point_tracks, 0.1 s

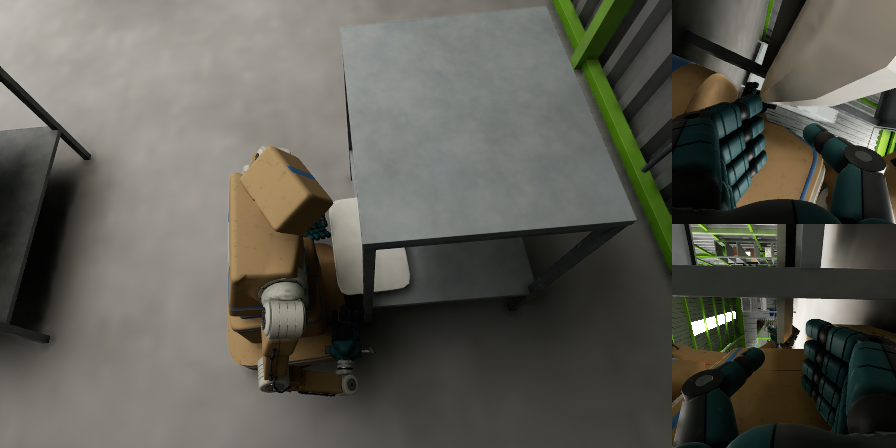R 36 358 1664, 0 -90 43, 7 43 90, 52, tips 0 -40 180, 43 38 184, 14 38 184, -14 38 184, -43 38 184. L -65 22 1809, 48 72 -51, 26 -67 -69, 52, tips 0 40 180, 43 -38 184, 14 -38 184, -14 -38 184, -43 -38 184. Camera 1951, -7 -43 -90
0: (344.3, 344.0, 1.612)
1: (343.6, 310.8, 1.631)
2: (344.6, 315.1, 1.696)
3: (0.000, -0.040, 0.180)
4: (0.043, 0.038, 0.184)
5: (0.014, 0.038, 0.184)
6: (-0.014, 0.038, 0.184)
7: (-0.043, 0.038, 0.184)
10: (307.6, 208.7, 1.870)
11: (321.9, 222.5, 1.784)
12: (317.9, 233.5, 1.834)
13: (0.000, 0.040, 0.180)
14: (0.043, -0.038, 0.184)
15: (0.014, -0.038, 0.184)
16: (-0.014, -0.038, 0.184)
17: (-0.043, -0.038, 0.184)

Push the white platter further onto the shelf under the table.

0: (342.1, 349.3, 1.603)
1: (341.4, 315.9, 1.622)
2: (342.5, 320.0, 1.687)
3: (0.000, -0.041, 0.180)
10: (305.8, 211.5, 1.853)
11: (321.2, 224.8, 1.768)
12: (315.7, 236.4, 1.812)
